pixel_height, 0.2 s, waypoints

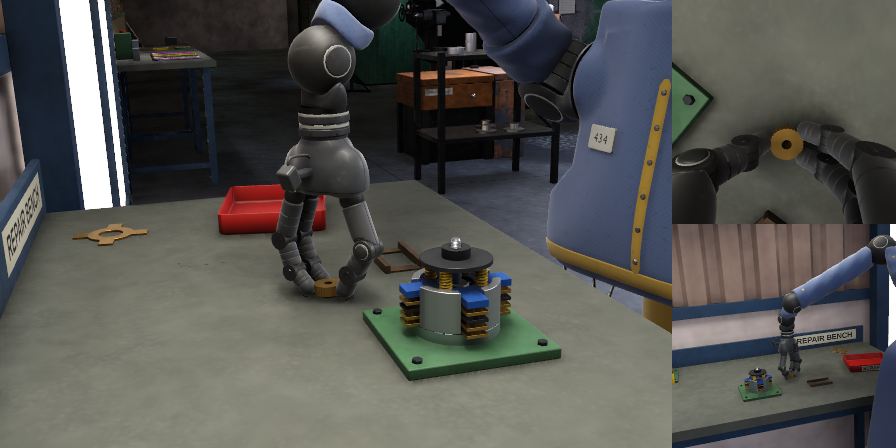R -19 325 915, 0 100 0, -80 0 60, 25, tips 0 -24 176, 15 23 178, -15 23 178. Base. Camera 347, -1 27 96, 100 4 0

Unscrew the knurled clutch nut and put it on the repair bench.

R329279020500500500485t500506498i500495498m500495498 B500500500
